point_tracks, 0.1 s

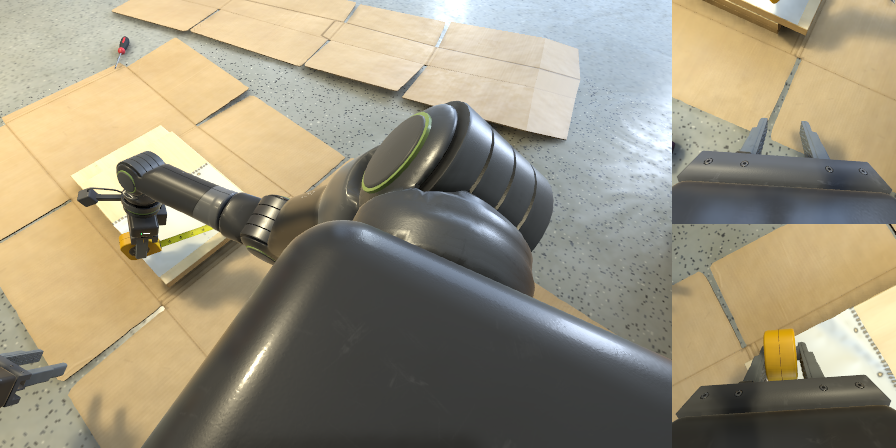R -428 45 780, -39 65 65, -41 -76 51, 39. L -503 241 618, 17 18 97, 92 33 -22, 46. Camera 799, 0 -55 -83
0: (140.7, 206.1, 0.702)
1: (140.6, 254.4, 0.765)
2: (137.0, 233.1, 0.795)
10: (-37.6, 379.1, 0.502)
11: (58.4, 370.5, 0.611)
12: (30.2, 354.4, 0.626)

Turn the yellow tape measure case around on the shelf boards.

0: (136.7, 202.1, 0.704)
1: (134.8, 246.1, 0.774)
2: (135.6, 227.7, 0.800)
